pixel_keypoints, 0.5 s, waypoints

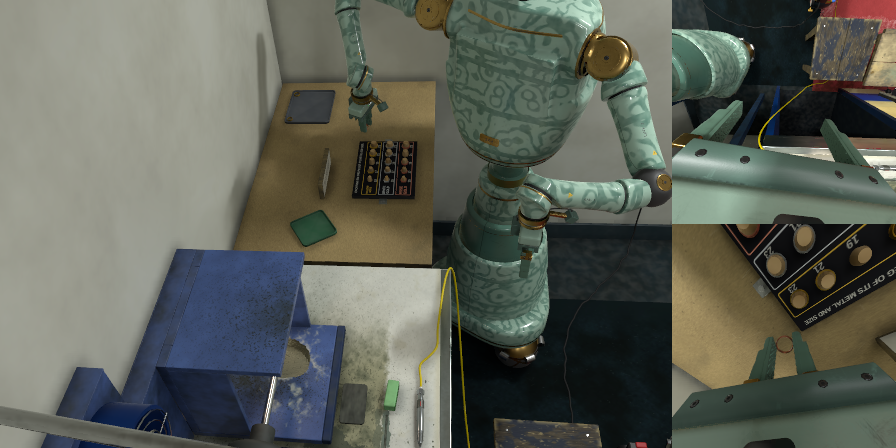R 98 -322 2080, 12 56 82, -49 75 -44, 24. L 465 75 1559, 10 69 72, -30 71 -63, 110. Base. Camera 1358, -10 -69 -72

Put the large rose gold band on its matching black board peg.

R541323483547358481548366485 L694494500 B500500500
